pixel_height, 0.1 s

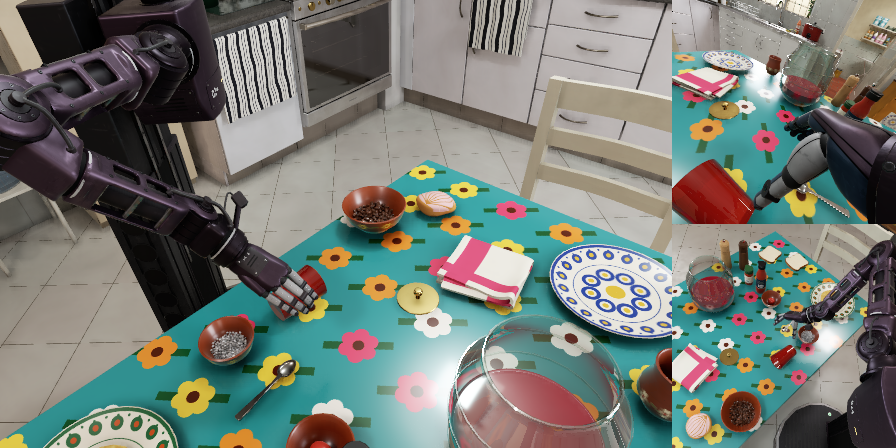R -122 563 540, 27 92 27, 78 -4 -62, 81, tips 13 -10 103, 18 89 104, 3 90 105, -11 90 102, -24 88 86. Camera 693, -5 62 78, 100 8 0

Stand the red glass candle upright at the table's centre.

R291279114504508520500t500500500i500500500r500500500
